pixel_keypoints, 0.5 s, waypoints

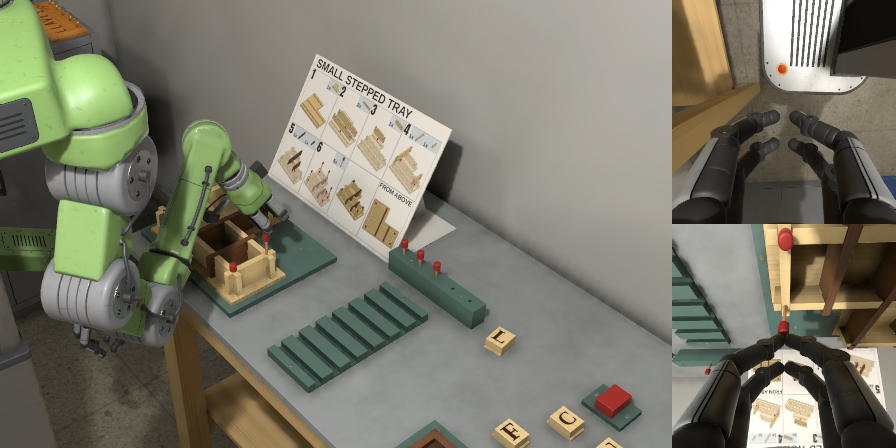R -123 -6 1708, 38 51 77, -64 -46 62, 0, tips 18 -6 147, 18 8 147, -18 7 147, -18 -7 147. L -487 253 1891, 0 79 61, -82 35 -45, 9, tips 18 13 147, 18 -12 146, -18 -12 147, -18 13 146. Base. Camera 1980, 0 -79 -61

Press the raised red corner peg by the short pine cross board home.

R407455508438508507432501507t500532477i500455465m500457466r500543466 L260614500264681501275674499t500500500i500500500m500500500r500500501 B500501500
